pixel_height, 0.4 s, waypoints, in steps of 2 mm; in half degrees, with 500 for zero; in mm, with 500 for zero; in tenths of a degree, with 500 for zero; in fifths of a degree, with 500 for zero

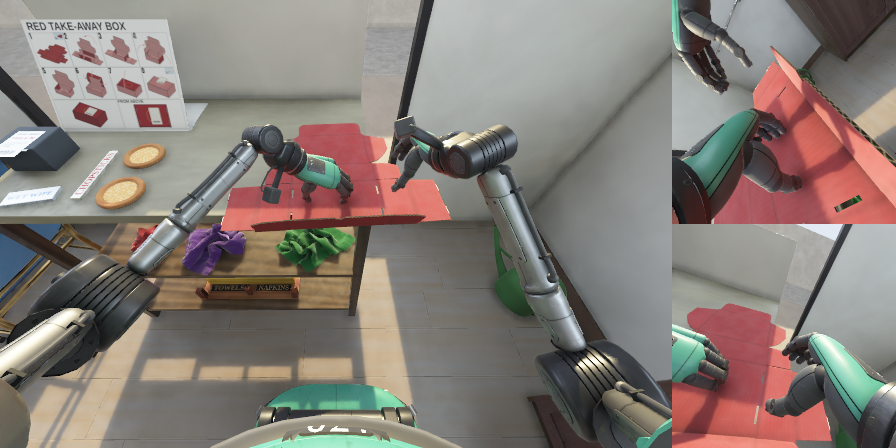R 133 355 428, -32 92 24, 17 -19 97, 74, tips 14 3 124, 21 92 125, 4 92 125, -12 93 122, -28 94 108. L -24 450 432, 2 97 25, -100 2 -1, 71, tips 13 -2 124, 20 -88 125, 4 -89 125, -12 -90 122, -27 -90 109. Base. Head 0 45. Camera 1287, 0 79 62, 100 0 0

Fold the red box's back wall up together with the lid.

R417152462464498539501t500499500i500500500m500500500r500500500l501501500 L325204410525501499497t502497501i501500500m500500500r500500500l500499499 B500500500
